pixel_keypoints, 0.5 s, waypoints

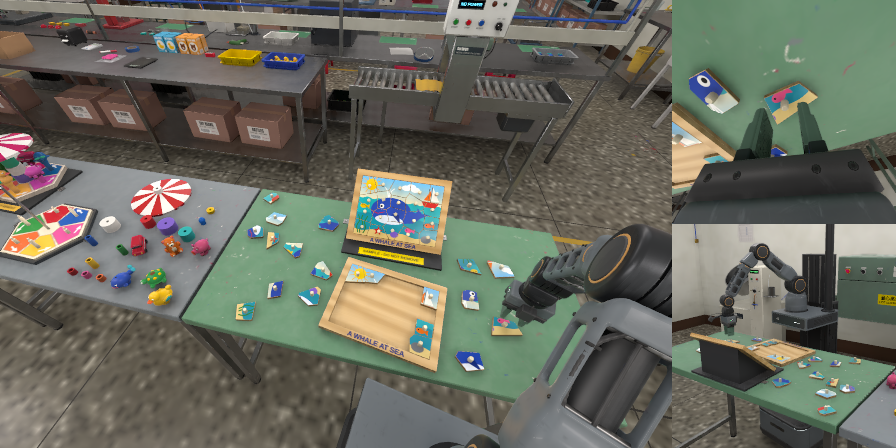R 479 244 742, 0 68 73, 84 39 -36, 34. Base. Camera 776, 0 -68 -74

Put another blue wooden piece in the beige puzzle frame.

R691610537659634532680649533 B500500500
